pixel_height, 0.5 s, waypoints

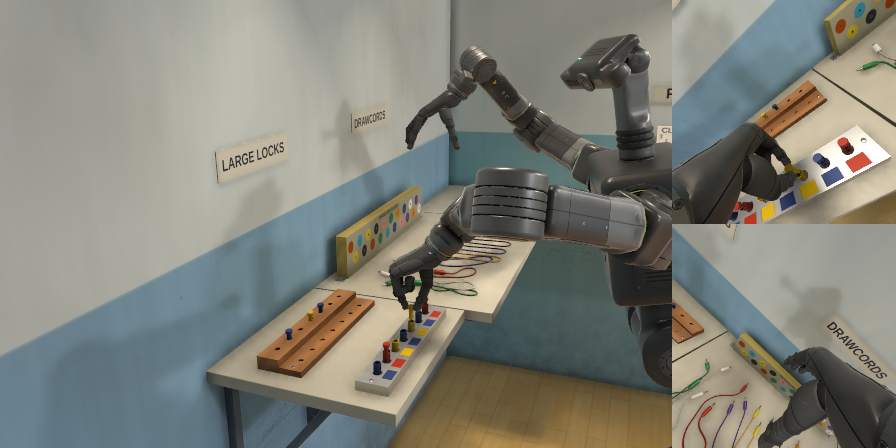R 237 258 1585, 0 100 0, -96 0 28, 96, tips 15 -12 123, 21 106 124, 4 106 125, -13 107 122, -28 104 102. L 129 507 1161, -3 100 1, 91 3 -40, 2, tips 16 -35 124, 17 -57 125, 7 -45 62, -10 -43 56, -22 -42 51. Base. Camera 583, -1 28 96, 100 4 0

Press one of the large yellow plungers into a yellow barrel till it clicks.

R432144324t500500500 L410307068501500501498t501490497i501510497m500500500r500501500l501500500 B500500500
